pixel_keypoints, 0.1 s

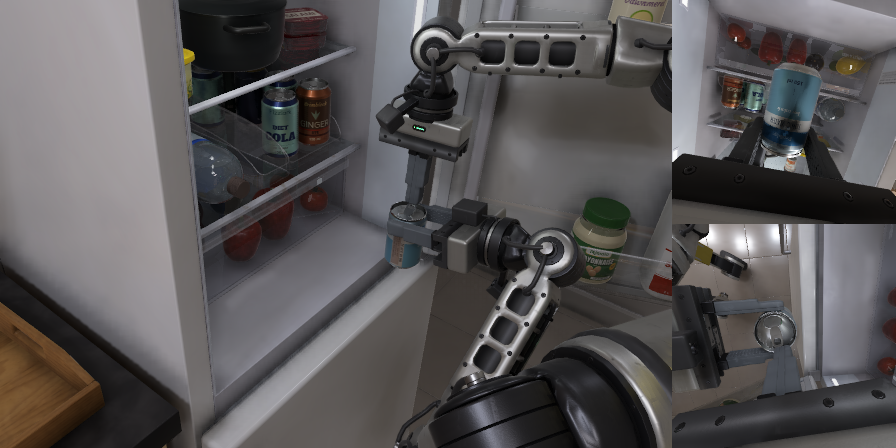R 111 -43 853, -8 85 52, -87 -31 38, 0. L 101 -7 845, -77 -23 59, -63 41 -66, 49. Camera 521, 5 -83 -56

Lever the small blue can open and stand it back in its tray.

R587340493583464491567456493 L649522500558504502584476498
